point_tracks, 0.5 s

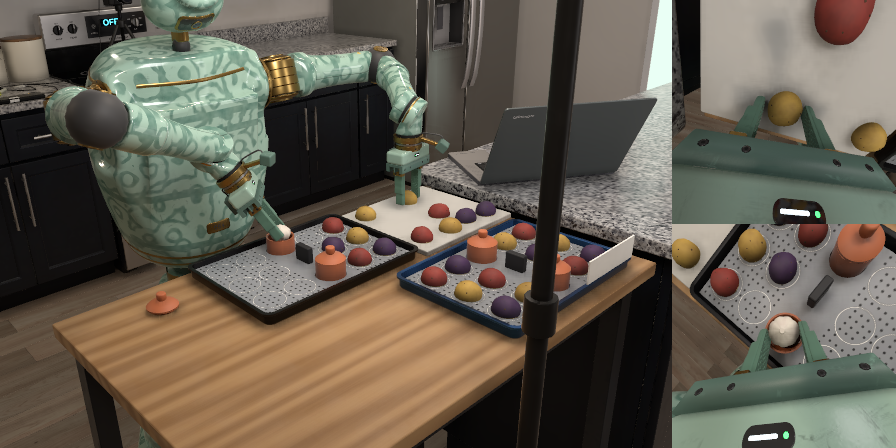R -119 10 1362, 59 74 33, 4 38 -92, 40. L 173 -67 1610, 4 92 38, -65 32 -69, 52. Base. Camera 596, -3 -92 -39
0: (238.6, 183.2, 1.322)
1: (276.8, 222.3, 1.390)
2: (275.5, 233.9, 1.334)
10: (407.2, 146.6, 1.564)
11: (398.3, 199.3, 1.585)
12: (415.6, 190.7, 1.635)
base: (0.000, 0.000, 0.000)

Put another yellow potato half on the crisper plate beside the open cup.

0: (238.3, 183.0, 1.321)
1: (276.7, 220.8, 1.396)
2: (275.1, 235.3, 1.326)
10: (407.1, 146.3, 1.565)
11: (399.4, 198.4, 1.589)
12: (414.3, 191.0, 1.632)
